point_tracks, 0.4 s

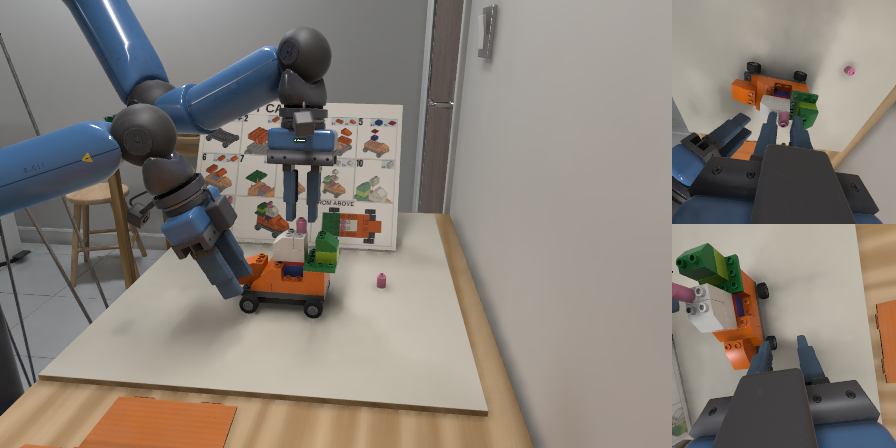R -141 76 668, 41 82 39, -10 47 -88, 38. L -51 -17 714, -3 98 22, 99 6 -10, 22. Base. Camera 396, 1 -93 -36
0: (188.5, 205.7, 0.621)
1: (239.8, 266.3, 0.693)
2: (228.0, 289.8, 0.643)
10: (302.3, 129.9, 0.688)
11: (314.7, 212.3, 0.712)
12: (287.3, 210.8, 0.717)
base: (0.000, 0.000, 0.000)

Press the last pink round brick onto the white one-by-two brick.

0: (188.4, 205.7, 0.621)
1: (239.7, 266.3, 0.693)
2: (227.9, 289.8, 0.643)
10: (342.1, 125.8, 0.712)
11: (359.8, 204.3, 0.737)
12: (333.7, 206.8, 0.727)
